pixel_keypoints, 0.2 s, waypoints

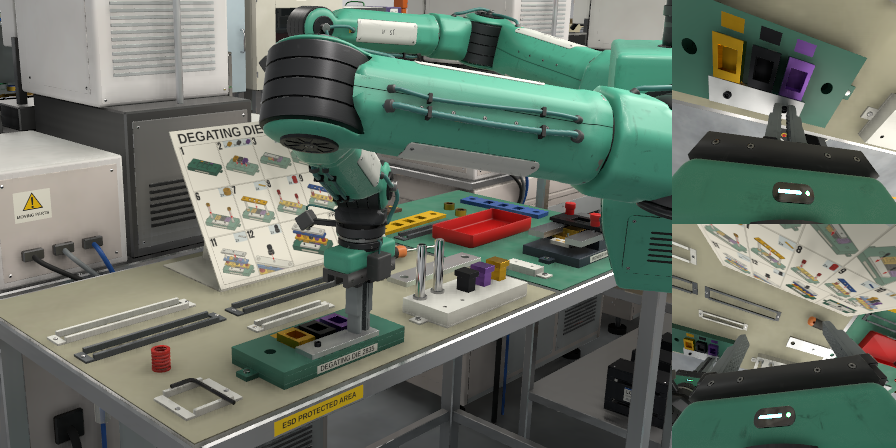R -42 -143 1553, 0 96 26, 28 -25 93, 110. L 33 144 1256, -1 96 27, 64 -20 74, 8. Base. Camera 522, 1 -96 -27

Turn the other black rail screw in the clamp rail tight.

R476281500 L522528501529637506512652495 B500500500
